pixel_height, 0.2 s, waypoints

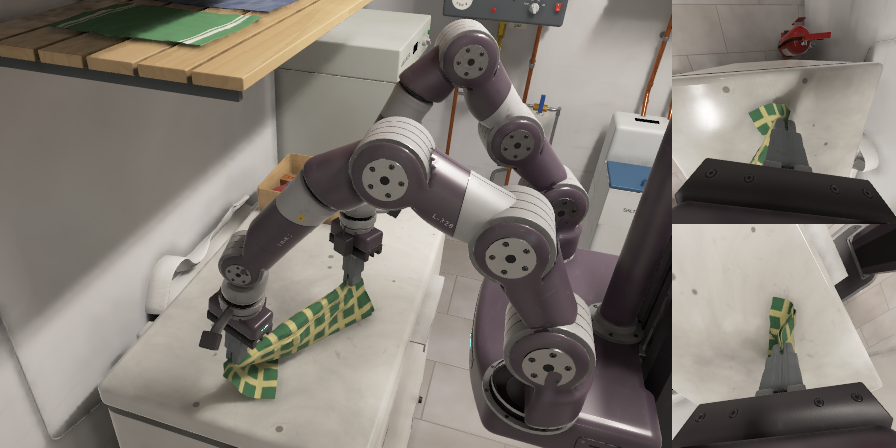R 48 694 876, -3 100 -2, 72 1 -69, 3. L -152 695 668, -15 98 13, -83 -20 53, 2. Base. Camera 812, 1 54 84, 100 -2 0

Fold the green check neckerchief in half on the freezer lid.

R349271127500497502502 L236348126500497501498 B500500500
